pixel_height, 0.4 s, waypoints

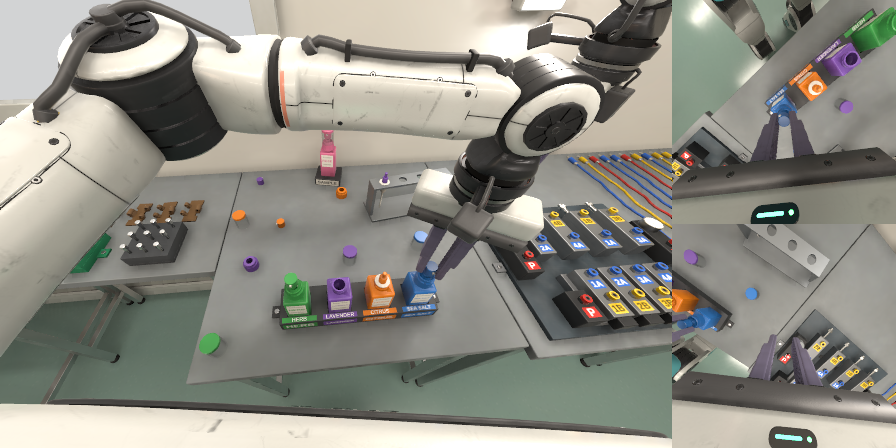R 336 268 338, 0 100 0, 81 0 59, 28. L 160 340 191, 0 100 0, -89 0 45, 20. Base. Camera 485, 0 77 64, 100 0 0

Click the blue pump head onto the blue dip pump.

R517176217 L428270132500500500488 B500500500
